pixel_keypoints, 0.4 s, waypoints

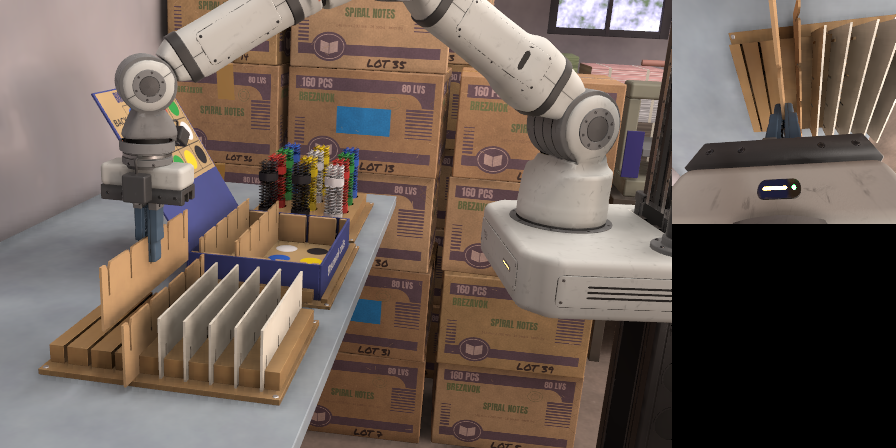R -250 37 989, -5 96 28, 98 9 -16, 2. Base. Camera 447, 4 -96 -28

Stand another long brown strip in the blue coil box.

R349350552345475549356476550 B500500500
